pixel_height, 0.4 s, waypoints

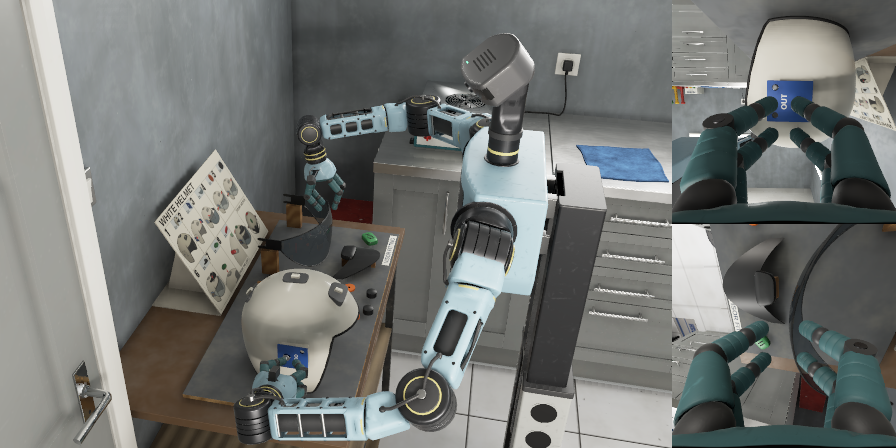R -14 1006 1771, 23 97 -5, -95 23 21, 28, tips 19 -22 131, 19 22 131, -19 22 131, -19 -22 131. L -89 1031 1118, 21 34 92, -98 0 22, 11, tips 19 14 131, 19 -14 131, -19 -14 131, -19 14 131. Base. Camera 1189, 0 52 85, 100 -1 0

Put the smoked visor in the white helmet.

R326217136500502499501t500500500i500500500m500500500r500500500 L287371157500500500501t500500499i500500500m500500501r500501500 B500500500
